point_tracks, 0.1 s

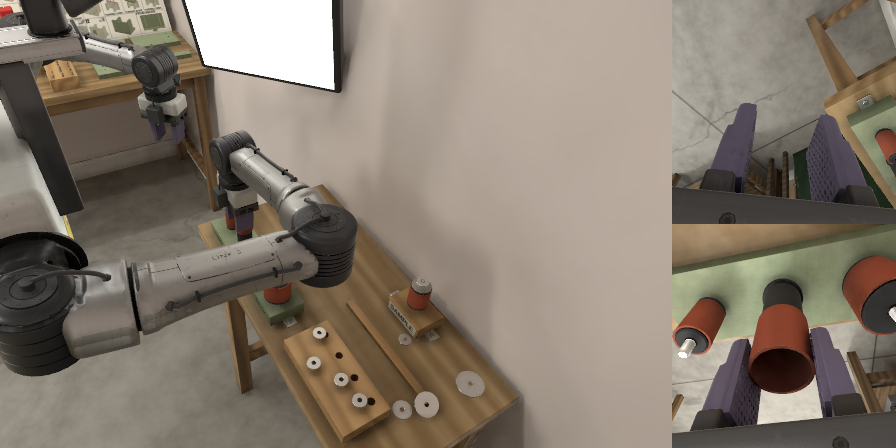R -211 -13 1065, -6 74 67, 52 60 -61, 38. L -403 -216 1168, -6 73 68, 97 20 -14, 39. Base. Camera 842, 6 -74 -67
0: (234.7, 173.3, 0.984)
1: (233.8, 209.6, 1.082)
2: (244.4, 225.2, 1.047)
10: (158.9, 87.5, 1.087)
11: (179.6, 135.6, 1.164)
12: (157.1, 131.3, 1.172)
base: (0.000, 0.000, 0.000)

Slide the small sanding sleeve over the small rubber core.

0: (235.0, 175.9, 0.988)
1: (234.2, 211.9, 1.086)
2: (244.5, 227.1, 1.052)
10: (158.9, 87.6, 1.087)
11: (179.6, 135.7, 1.164)
12: (157.1, 131.3, 1.172)
